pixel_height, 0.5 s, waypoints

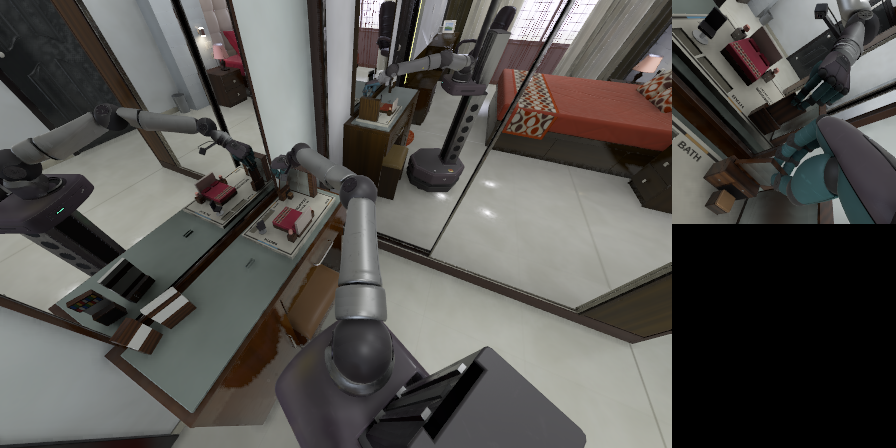R -245 624 840, -5 94 34, -92 -18 36, 1, tips 14 37 125, 23 54 125, 6 52 125, -10 43 56, -22 41 51. Base. Head -38 48. Camera 775, 0 75 66, 100 0 0

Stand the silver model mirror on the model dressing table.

R278177145497501479499t499514495i499494498m499491495r500500500l500500500 B500500500 E500500
